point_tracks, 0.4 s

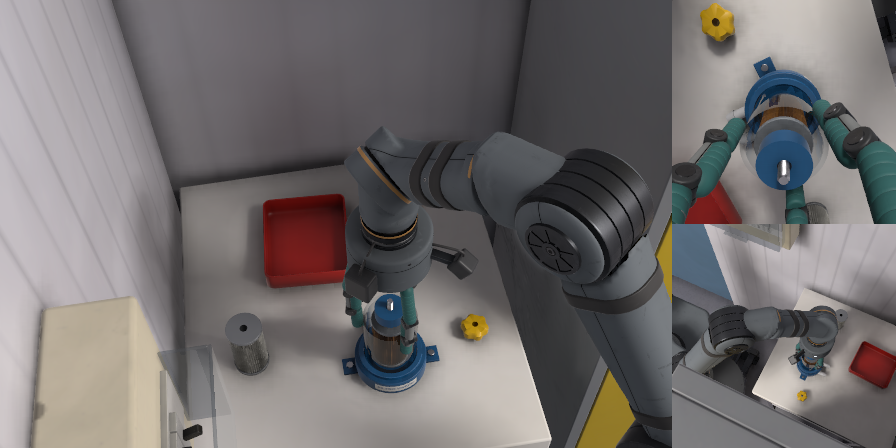R 71 125 1128, 6 61 79, 44 70 -57, 70. Camera 1089, -5 -61 -79
0: (388.6, 266.4, 1.033)
1: (373.4, 292.9, 1.153)
2: (405.7, 345.1, 1.102)

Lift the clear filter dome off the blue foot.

0: (388.4, 233.8, 0.982)
1: (373.8, 267.4, 1.100)
2: (404.4, 315.7, 1.054)
